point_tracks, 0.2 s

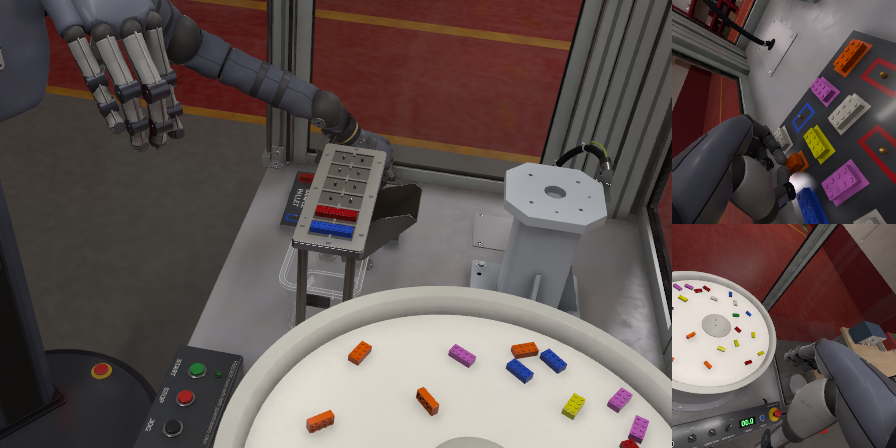R -175 -106 665, -5 78 62, 68 49 -55, 96, tips 15 -12 123, 21 106 124, 4 106 125, -13 107 122, -28 104 102. L 78 -90 1687, 1 55 84, -98 -16 12, 0, tips 17 -38 105, 19 -56 107, 6 -43 74, -10 -40 66, -21 -39 60. Base. Camera 1721, 6 -78 -62
0: (111.2, -43.1, 0.590)
1: (93.7, 71.3, 0.697)
2: (167.0, 126.2, 0.633)
3: (0.015, -0.012, 0.123)
4: (0.021, 0.106, 0.124)
5: (0.004, 0.106, 0.125)
6: (-0.013, 0.107, 0.122)
7: (-0.028, 0.104, 0.102)
10: (372.9, 146.0, 1.587)
11: (366.7, 180.5, 1.688)
12: (375.9, 181.9, 1.686)
13: (0.017, -0.038, 0.105)
14: (0.019, -0.056, 0.107)
15: (0.006, -0.043, 0.074)
16: (-0.010, -0.040, 0.066)
17: (-0.021, -0.039, 0.060)
base: (0.000, 0.000, 0.000)

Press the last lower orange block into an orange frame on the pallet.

0: (115.1, -42.6, 0.591)
1: (96.8, 71.5, 0.698)
2: (170.3, 126.5, 0.634)
10: (372.5, 149.1, 1.593)
11: (366.0, 183.4, 1.694)
12: (375.2, 184.8, 1.692)
13: (0.018, -0.043, 0.103)
14: (0.020, -0.051, 0.105)
15: (0.006, -0.043, 0.071)
16: (-0.010, -0.040, 0.063)
17: (-0.020, -0.039, 0.057)
